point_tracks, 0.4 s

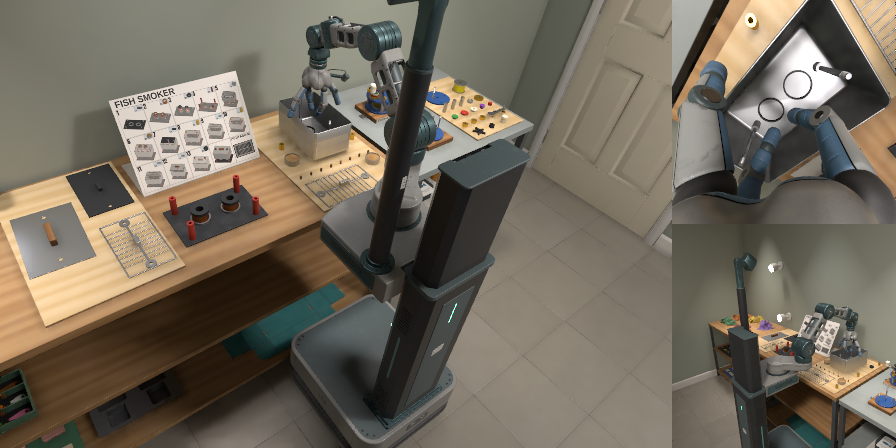R -75 -413 1776, -9 73 68, -81 34 -47, 160, tips 0 -100 155, 20 0 161, 0 100 155, -20 0 161. Base. Camera 1063, 9 -73 -68
0: (316.2, 75.6, 1.695)
1: (334.6, 101.4, 1.819)
2: (292.2, 112.8, 1.734)
3: (0.000, -0.100, 0.155)
4: (0.020, 0.000, 0.161)
5: (0.000, 0.100, 0.155)
6: (-0.020, 0.000, 0.161)
base: (0.000, 0.000, 0.000)

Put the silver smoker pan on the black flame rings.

0: (316.1, 80.1, 1.706)
1: (334.3, 105.4, 1.830)
2: (292.2, 116.9, 1.745)
4: (0.010, 0.000, 0.158)
5: (0.000, 0.100, 0.154)
6: (-0.010, 0.000, 0.158)
